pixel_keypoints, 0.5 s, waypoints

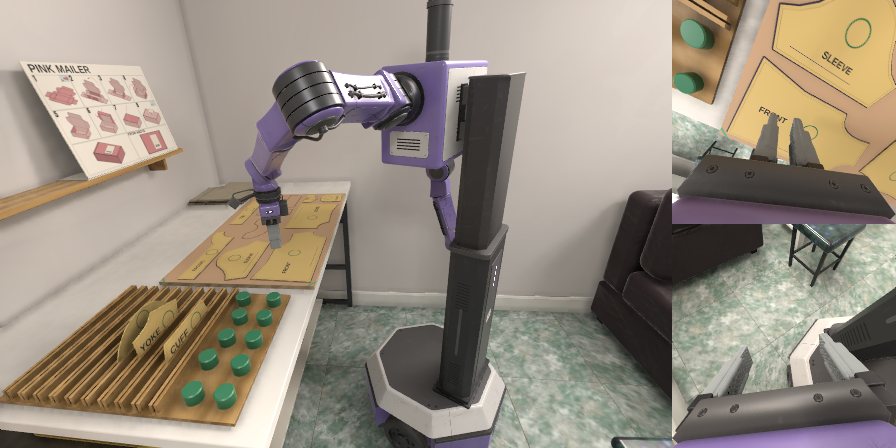R 610 255 1337, 47 86 -17, -61 18 -78, 94. L -167 49 886, 7 91 41, -18 -39 90, 20. Base. Camera 1286, -7 -91 -41

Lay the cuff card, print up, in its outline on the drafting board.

L383493320390559327399568335 B500500500
